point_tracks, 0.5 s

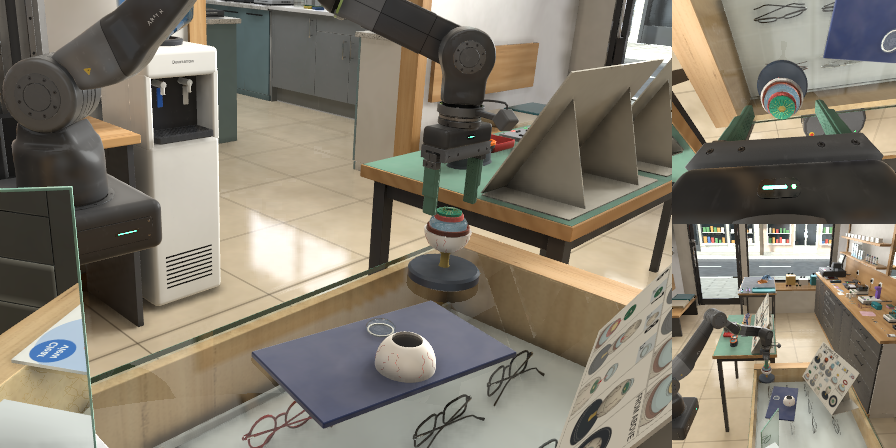R 179 -36 1072, -5 94 34, -74 20 -64, 89. Camera 1264, 4 -94 -35
0: (458.0, 123.9, 1.031)
1: (471.1, 193.7, 1.107)
2: (427.0, 206.2, 1.037)

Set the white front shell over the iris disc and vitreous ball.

0: (447.0, 137.9, 0.934)
1: (462.1, 213.3, 1.010)
2: (412.8, 228.5, 0.940)
